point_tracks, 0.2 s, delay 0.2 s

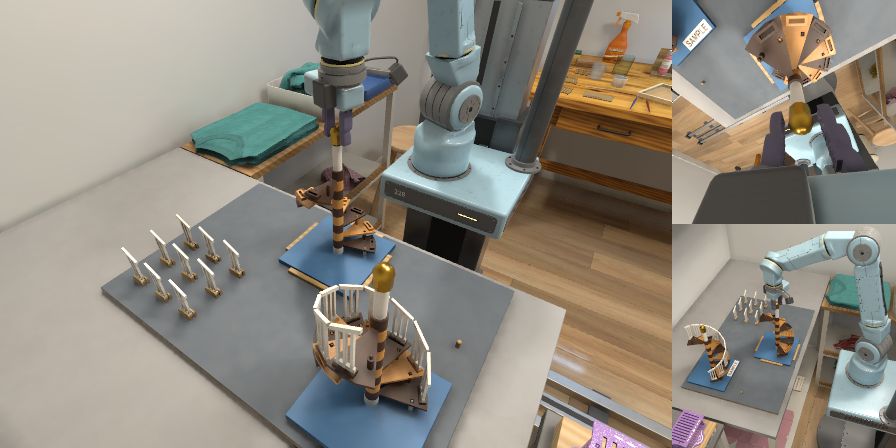R 12 -141 607, 3 77 63, -58 -50 64, 32. Base. Camera 566, -1 -77 -64
0: (341.1, 56.6, 0.531)
1: (352.2, 141.4, 0.590)
2: (332.7, 129.7, 0.623)
base: (0.000, 0.000, 0.000)

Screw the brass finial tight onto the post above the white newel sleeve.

0: (345.2, 54.8, 0.538)
1: (361.7, 133.1, 0.612)
2: (329.7, 131.8, 0.618)
